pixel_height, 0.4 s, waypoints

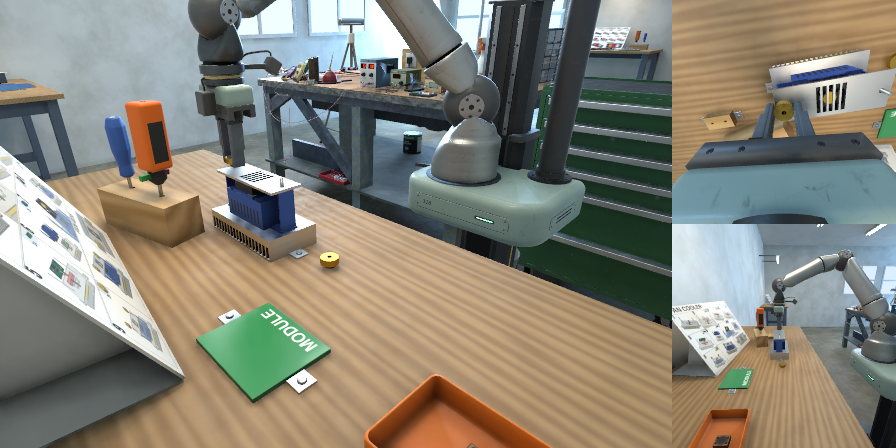R -181 196 700, 0 100 0, 61 0 -79, 27. Base. Camera 321, -1 42 91, 100 2 0

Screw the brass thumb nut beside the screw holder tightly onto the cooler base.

R233157123500576500473 B500500500
